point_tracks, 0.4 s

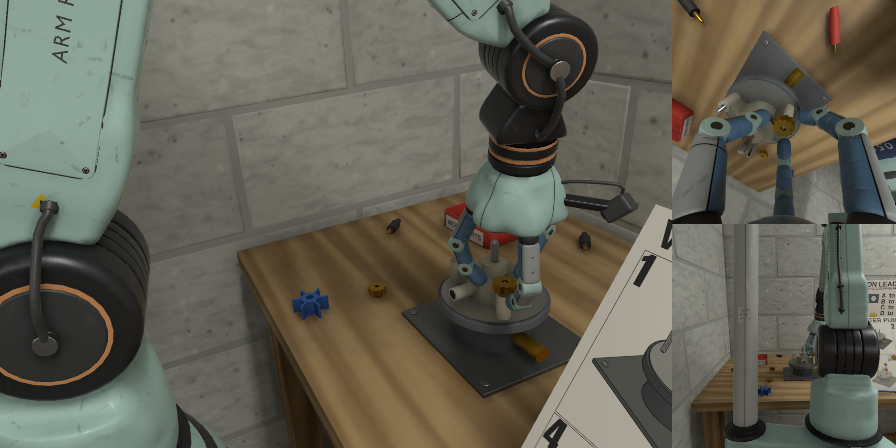R 186 62 568, 10 80 59, -82 40 -41, 38, tips 0 -27 146, 24 14 146, -23 13 146. Base. Camera 421, -9 -90 -42
0: (516.1, 186.7, 0.497)
1: (522.1, 267.5, 0.580)
2: (486.1, 291.0, 0.556)
3: (0.000, -0.027, 0.146)
4: (0.024, 0.014, 0.146)
5: (-0.023, 0.013, 0.146)
base: (0.000, 0.000, 0.000)

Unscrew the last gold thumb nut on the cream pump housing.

0: (515.8, 189.3, 0.498)
1: (516.6, 272.6, 0.577)
2: (490.4, 290.0, 0.560)
3: (0.000, -0.016, 0.146)
4: (0.014, 0.008, 0.146)
5: (-0.013, 0.008, 0.146)
